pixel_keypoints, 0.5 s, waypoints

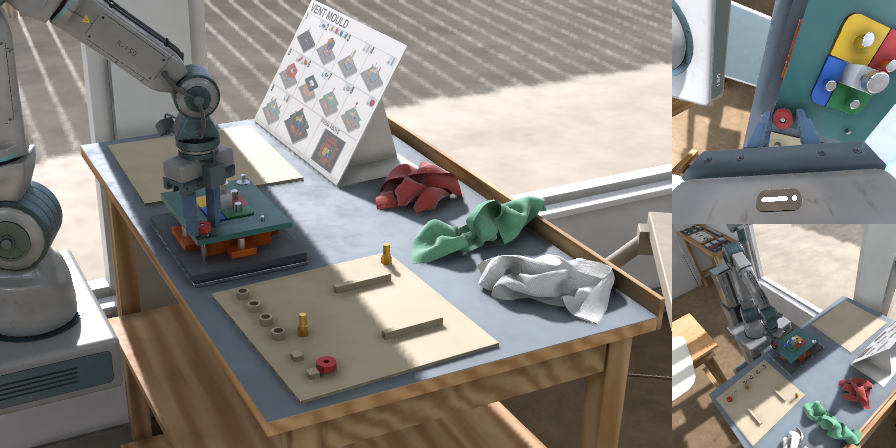R -216 -1 1723, 0 90 43, 67 -32 67, 35. Base. Camera 1674, 0 -90 -43

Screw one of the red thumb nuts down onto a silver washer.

R363395500362501507371495493 B500500500
